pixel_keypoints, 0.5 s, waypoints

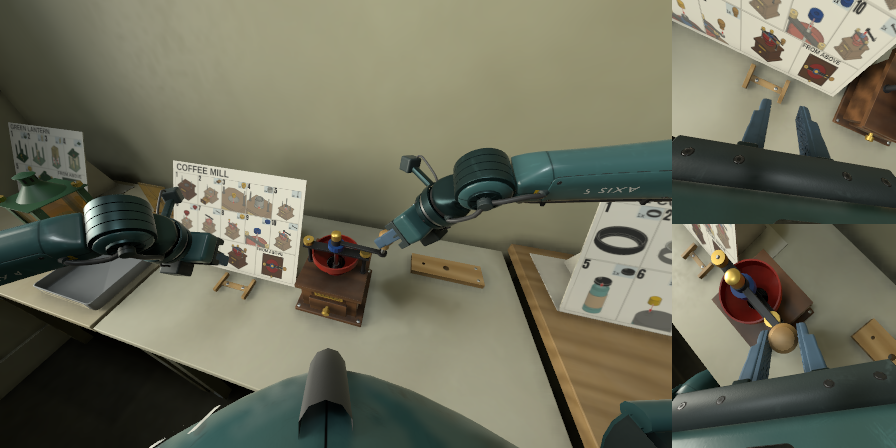R 105 27 457, -38 39 84, 72 -45 54, 30. L -258 75 473, 4 35 93, 100 4 -5, 31. Base. Head -2 41. Camera 558, 0 -75 -66

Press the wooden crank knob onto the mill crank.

R593496535546531543552525508 L338529500 B500500500
